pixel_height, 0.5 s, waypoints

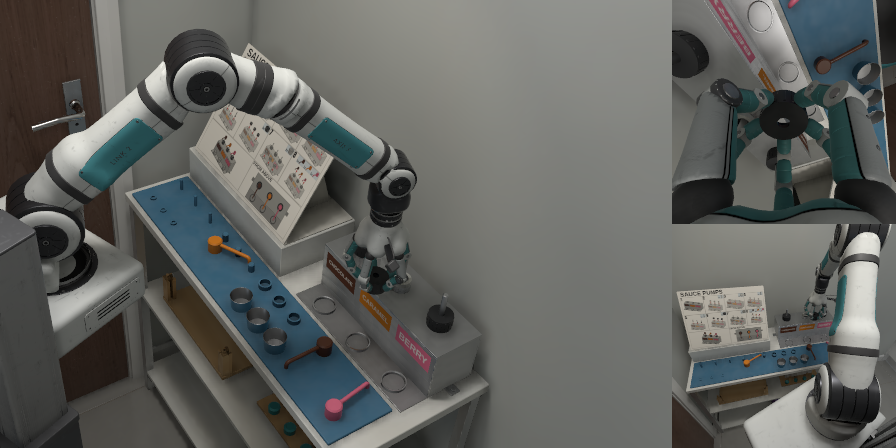R 180 1118 1189, 0 100 0, -68 0 73, 46, tips 0 -31 145, 30 -10 145, 18 25 145, -18 25 145, -30 -10 145. Base. Camera 1330, 6 64 77, 100 -9 0

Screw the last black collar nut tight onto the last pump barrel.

R397247254500434500485t500514494i483506492m489484492r512484491l519506491 B500500500
